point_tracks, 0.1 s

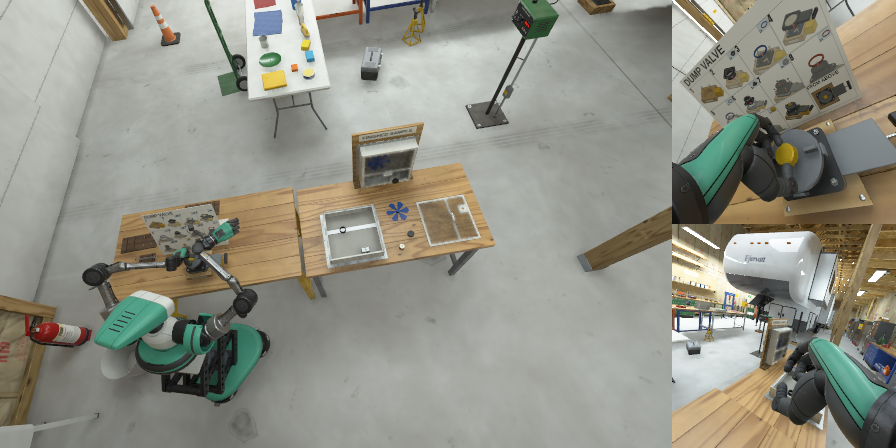R -511 -3 1531, 29 -26 92, 75 -53 -39, 8, tips 18 31 106, 18 64 108, 6 44 74, -9 41 66, -21 39 60. L -856 206 1781, 9 46 88, 35 82 -46, 16, tips 17 -24 107, 17 -67 108, 6 -44 66, -10 -41 59, -21 -40 53. Base. Camera 1757, -7 -45 -89
0: (218.9, 229.0, 1.421)
1: (232.4, 223.8, 1.537)
2: (235.8, 220.9, 1.526)
3: (0.018, 0.031, 0.106)
4: (0.018, 0.064, 0.108)
5: (0.006, 0.044, 0.074)
6: (-0.009, 0.041, 0.066)
7: (-0.021, 0.039, 0.060)
10: (178.7, 250.1, 1.675)
11: (190.1, 260.6, 1.772)
12: (189.4, 255.2, 1.789)
13: (0.017, -0.024, 0.107)
14: (0.017, -0.067, 0.108)
15: (0.006, -0.044, 0.066)
16: (-0.010, -0.041, 0.059)
17: (-0.021, -0.040, 0.053)
base: (0.000, 0.000, 0.000)

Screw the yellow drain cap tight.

0: (219.1, 228.9, 1.422)
1: (232.5, 223.8, 1.538)
2: (236.0, 220.8, 1.527)
3: (0.017, 0.031, 0.106)
4: (0.017, 0.063, 0.108)
5: (0.006, 0.043, 0.073)
10: (179.3, 249.6, 1.679)
11: (189.5, 259.4, 1.779)
12: (190.8, 256.0, 1.789)
13: (0.017, -0.029, 0.105)
14: (0.018, -0.060, 0.105)
15: (0.006, -0.044, 0.063)
16: (-0.010, -0.042, 0.057)
17: (-0.021, -0.041, 0.051)
